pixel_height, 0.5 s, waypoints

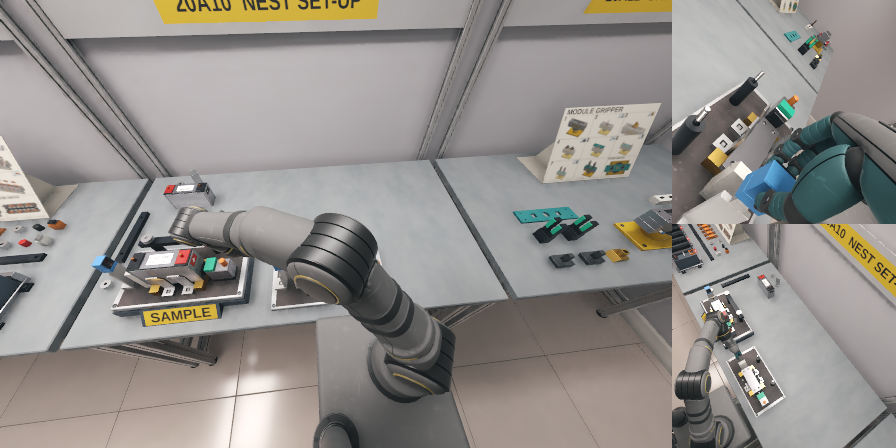R -151 520 279, 8 100 1, 99 -8 10, 18, tips 13 23 104, 21 53 105, 3 54 105. Base. Head -6 53. Camera 691, 0 80 61, 100 0 0

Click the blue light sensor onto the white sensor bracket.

R277263153498502501485t503531486i497482493m501489496
